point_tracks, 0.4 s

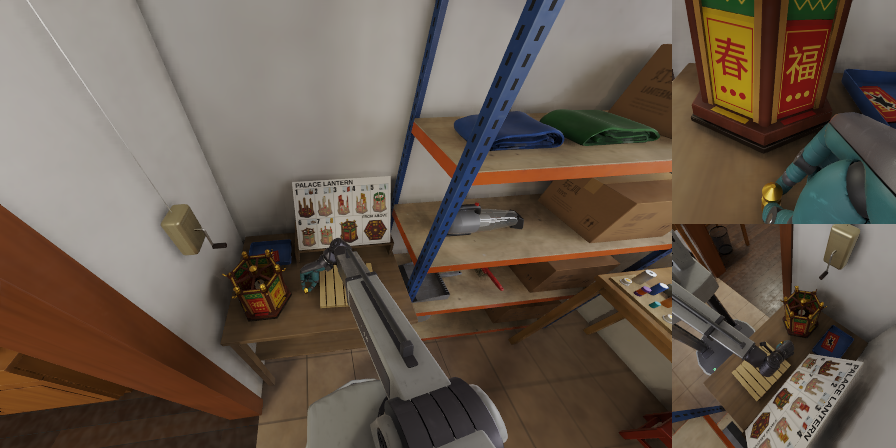R -123 272 951, -14 96 24, -96 -19 19, 0, tips 15 37 121, 16 62 122, 6 34 81, -8 30 74, -17 31 64. Base. Camera 880, 0 -72 -70
0: (309.3, 261.0, 0.922)
1: (308.3, 287.6, 0.949)
2: (303.9, 286.5, 0.952)
3: (0.015, 0.037, 0.121)
4: (0.016, 0.062, 0.122)
5: (0.006, 0.034, 0.081)
6: (-0.008, 0.030, 0.074)
7: (-0.017, 0.031, 0.064)
base: (0.000, 0.000, 0.000)

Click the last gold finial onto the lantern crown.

0: (309.2, 259.7, 0.918)
1: (308.3, 286.5, 0.945)
2: (303.8, 285.3, 0.949)
3: (0.015, 0.039, 0.120)
4: (0.016, 0.059, 0.121)
5: (0.006, 0.033, 0.077)
6: (-0.008, 0.029, 0.070)
7: (-0.017, 0.031, 0.063)
